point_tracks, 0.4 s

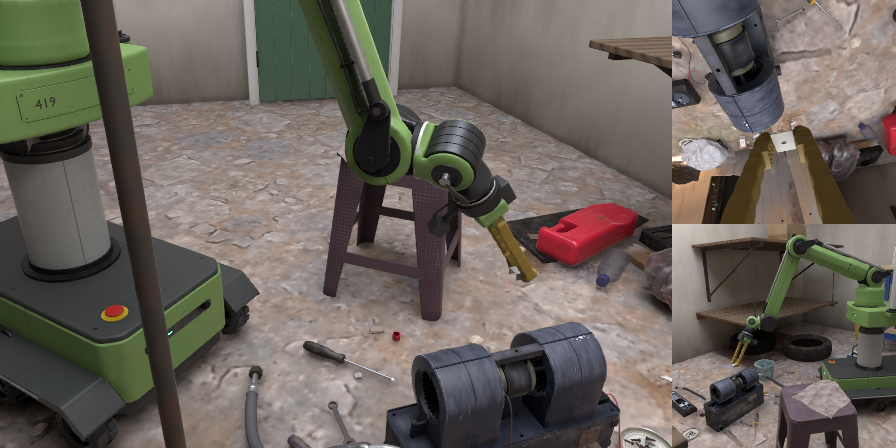R 303 69 906, 54 65 54, -30 -45 84, 21. Camera 867, 1 -89 -46
0: (490.8, 217.5, 0.842)
1: (526.8, 271.6, 0.889)
2: (512.3, 258.9, 0.924)

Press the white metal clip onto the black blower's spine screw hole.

0: (489.9, 268.8, 0.812)
1: (523.5, 318.7, 0.866)
2: (515.7, 310.9, 0.884)
